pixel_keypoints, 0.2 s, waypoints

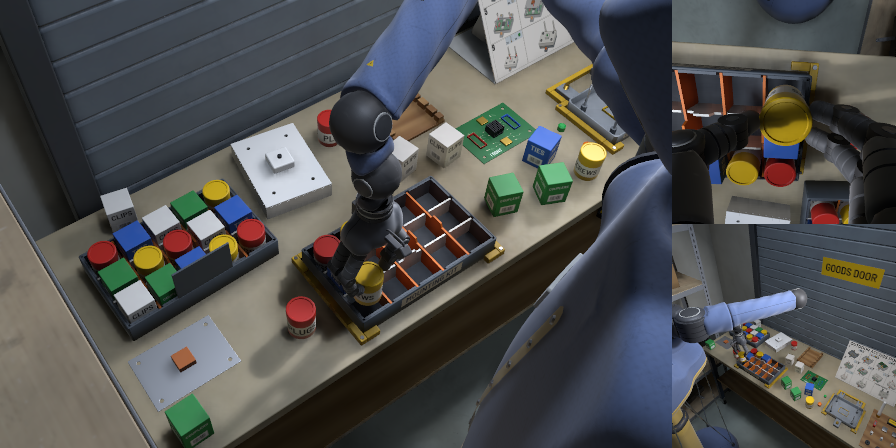R 59 84 1364, -1 61 79, -81 46 -36, 46, tips 0 -35 176, 15 34 178, -15 34 178. Base. Camera 1268, 0 -61 -79

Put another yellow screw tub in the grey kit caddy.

R535519513544568510520589514t500510498i500491498m500493499 B500500500
